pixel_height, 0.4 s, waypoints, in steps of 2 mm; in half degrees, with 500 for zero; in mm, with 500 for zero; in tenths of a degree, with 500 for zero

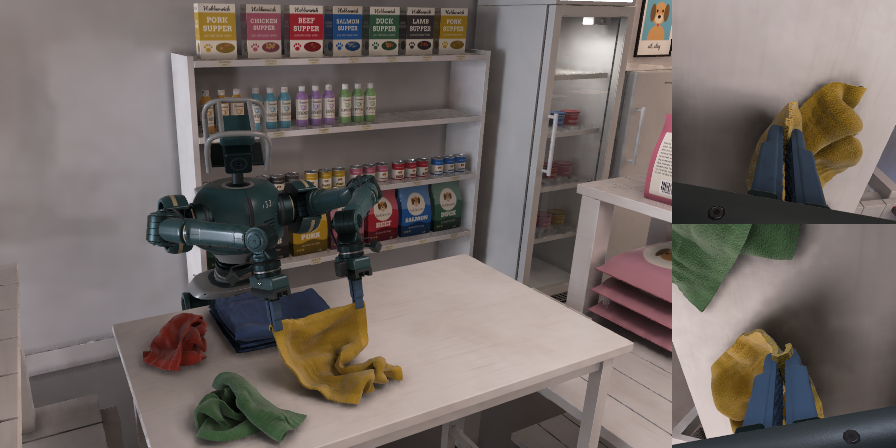R -134 685 1254, 16 96 -24, -56 29 78, 4. L 62 684 1372, 14 96 -25, 42 -29 -86, 4. Base. Camera 1723, 0 33 95, 100 -1 0

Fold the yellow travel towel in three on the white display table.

R272298551492513494496 L359278552490499495496 B500500500
